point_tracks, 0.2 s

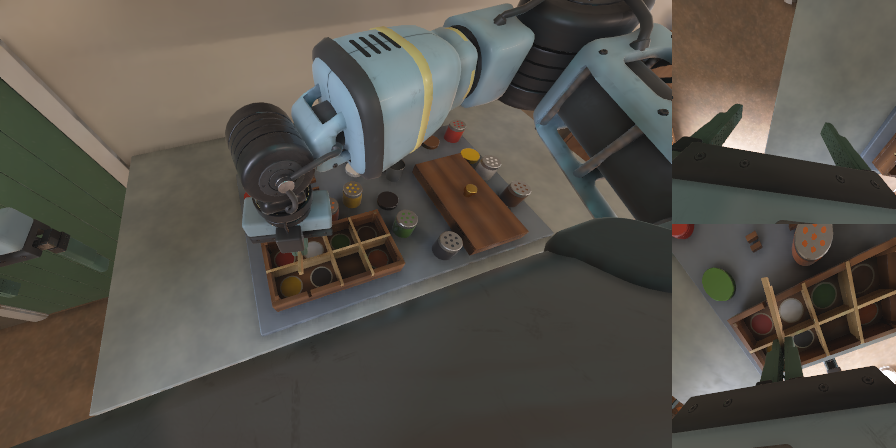R -63 40 408, 0 52 86, 99 -11 6, 4. L -422 77 357, 0 53 85, 95 -28 17, 110. Base. Head -19 58. Camera 463, 0 -53 -85
0: (285.7, 206.0, 0.305)
1: (291.2, 247.4, 0.407)
2: (305.3, 245.8, 0.409)
10: (-59.2, 234.9, 0.255)
11: (101.5, 261.2, 0.368)
12: (1.8, 288.3, 0.346)
base: (0.000, 0.000, 0.000)
head: (-0.330, 1.015)

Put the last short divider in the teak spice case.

0: (287.1, 222.4, 0.300)
1: (294.3, 261.5, 0.401)
2: (305.8, 258.1, 0.404)
10: (-59.0, 234.9, 0.256)
11: (101.5, 261.2, 0.368)
12: (1.8, 288.3, 0.346)
